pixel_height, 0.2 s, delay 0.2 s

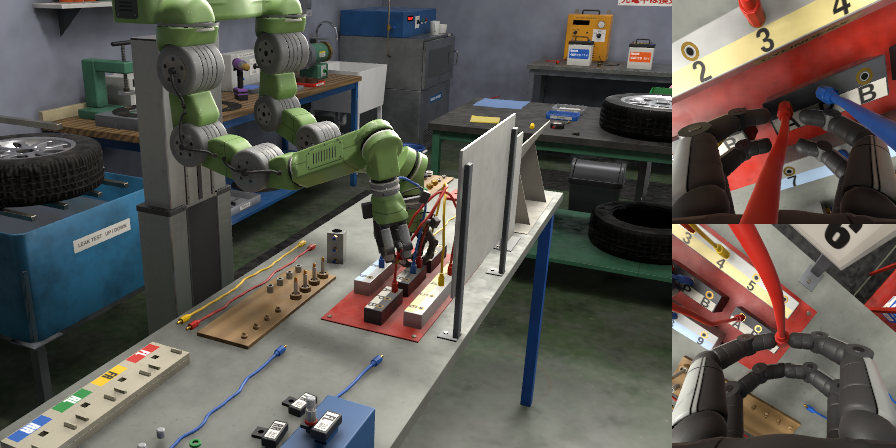R 127 563 1367, 16 99 4, 19 0 -98, 9, tips 18 -13 131, 18 12 131, -18 6 129, -18 -4 130. L 196 684 1622, 7 99 -8, -77 0 -63, 27, tips 19 22 131, 18 -21 130, -18 -21 130, -18 22 131. Base. Camera 720, 0 34 94, 100 -1 0

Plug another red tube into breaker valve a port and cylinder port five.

R394257157500500500491t500519488i498470473m500474478r500526477 L406255061497517498500t500500500i500500500m500499500r500499500 B500500500
